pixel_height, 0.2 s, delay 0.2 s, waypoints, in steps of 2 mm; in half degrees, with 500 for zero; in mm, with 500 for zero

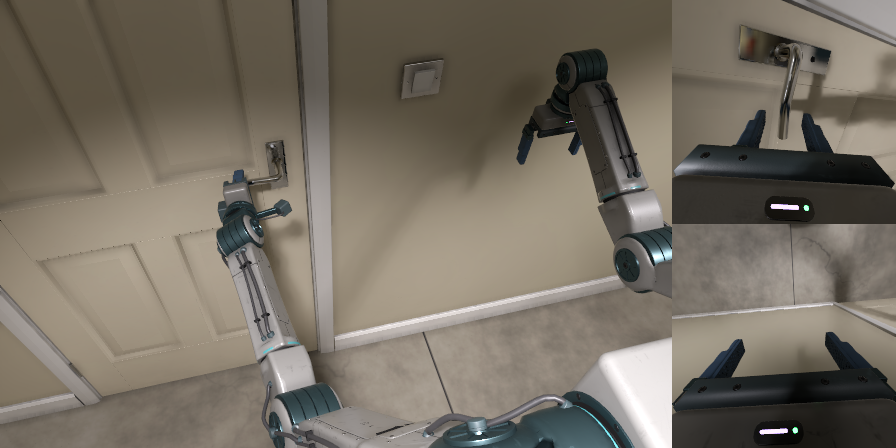R 446 820 839, 0 100 0, -97 0 -23, 110. L -208 879 799, -13 34 93, 16 93 -32, 49. Camera 1903, 0 78 62, 100 1 0

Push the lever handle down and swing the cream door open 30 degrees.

R547152542500500500500 L242181508500501501460
